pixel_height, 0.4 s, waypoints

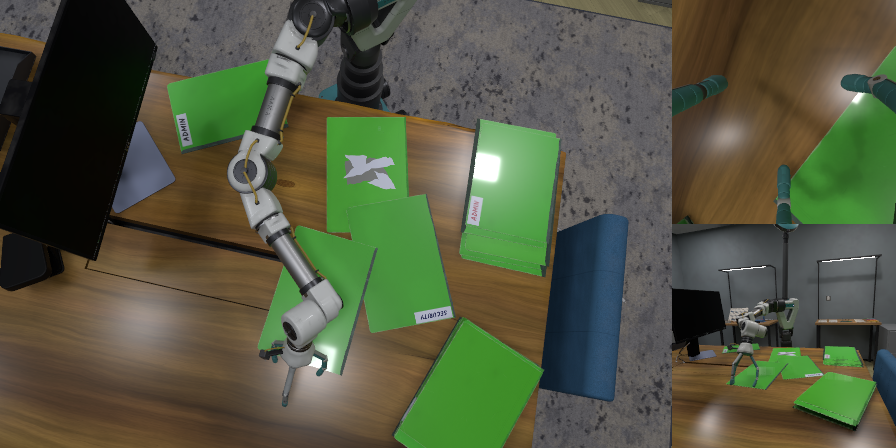R -104 1376 -70, -13 88 -45, 25 47 85, 126, tips 0 -69 199, 60 35 200, -60 35 200. Base. Camera 1418, 1 97 25, 100 -1 0

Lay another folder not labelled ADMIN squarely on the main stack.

R292378027499501500501t500500500i500501500m500501500 B500500500
